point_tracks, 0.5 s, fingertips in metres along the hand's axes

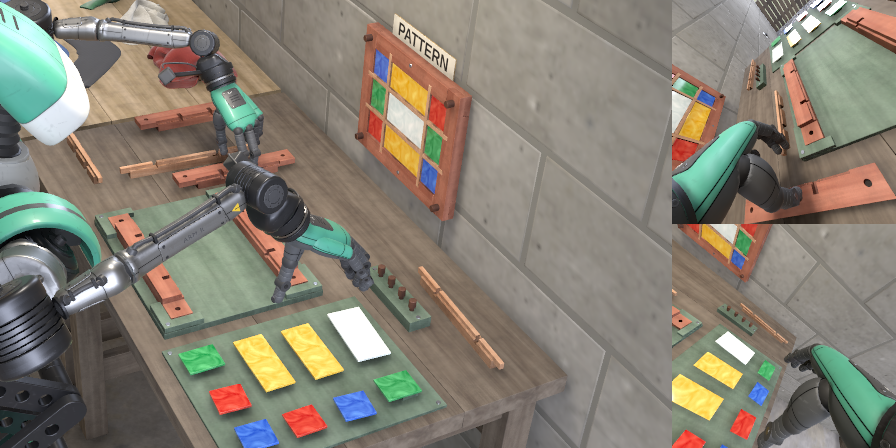R -27 84 1515, -7 82 57, 88 -22 43, 96, tips 15 -12 123, 21 106 124, 4 106 125, -13 107 122, -28 104 102. L -195 -129 2100, -3 80 60, -65 -47 59, 55, tips 15 -12 125, 23 -82 125, 7 -82 126, -10 -40 66, -21 -39 60. Base. Camera 1159, 7 -82 -57
0: (320.8, 211.7, 1.447)
1: (277.9, 293.8, 1.491)
2: (352.0, 273.3, 1.540)
3 thumb: (0.015, -0.012, 0.123)
4 index: (0.021, 0.106, 0.124)
5 middle: (0.004, 0.106, 0.125)
6 ring: (-0.013, 0.107, 0.122)
7 little: (-0.028, 0.104, 0.102)
10: (231.8, 101.8, 2.028)
11: (222.1, 147.4, 2.123)
12: (245.5, 164.4, 2.078)
13 thumb: (0.015, -0.012, 0.125)
14 index: (0.023, -0.082, 0.125)
15 middle: (0.007, -0.082, 0.126)
16 ring: (-0.010, -0.040, 0.066)
17 little: (-0.021, -0.039, 0.060)
base: (0.000, 0.000, 0.000)

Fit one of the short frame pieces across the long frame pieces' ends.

0: (320.9, 211.8, 1.447)
1: (278.0, 293.9, 1.491)
2: (352.1, 273.4, 1.540)
10: (235.2, 101.6, 2.079)
11: (226.6, 146.4, 2.174)
12: (242.3, 165.0, 2.121)
14 index: (0.023, -0.081, 0.125)
15 middle: (0.007, -0.081, 0.126)
17 little: (-0.021, -0.039, 0.059)
